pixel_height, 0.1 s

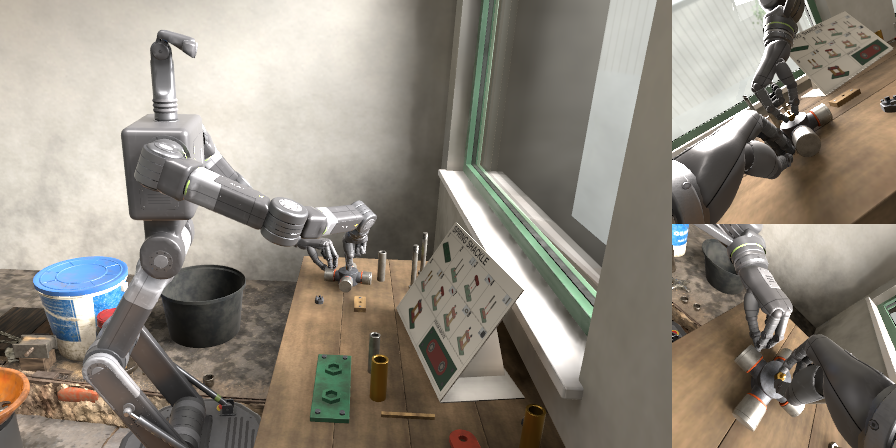R 59 679 1552, 0 100 -1, -9 1 100, 0, tips 15 37 124, 15 60 125, 7 43 70, -10 40 62, -21 39 56. L 0 715 1601, 46 83 -32, -83 53 19, 0, tips 14 -40 123, 23 -49 125, 6 -49 125, -10 -41 60, -21 -40 54. Base. Camera 739, 1 33 94, 100 -3 0

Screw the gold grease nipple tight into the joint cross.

R348265061501540500500t502517493i503480492m500500497r500500497l500500498 L329269024500500500500t500497499i500502499m500501500r500500500l500500500 B500500500
